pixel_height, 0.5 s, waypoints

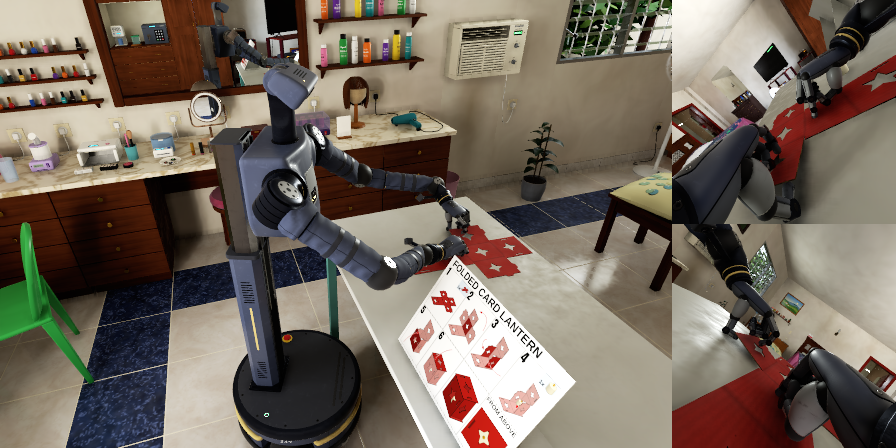R 421 906 1269, 52 78 35, 65 -63 43, 0, tips 21 44 80, 17 48 125, 6 44 74, -10 40 66, -22 39 59. L 454 904 1397, 19 92 -34, -45 38 81, 27, tips 16 -18 106, 16 -76 107, 6 -43 74, -10 -40 66, -22 -39 60. Base. Camera 917, -2 52 86, 100 3 0

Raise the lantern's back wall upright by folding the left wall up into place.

R457255002499500501500t500500500i501494498m500500500r500501500l500500501 L464228045501500501499t500500500i500500500m500500500r500500500l500500500 B500500500
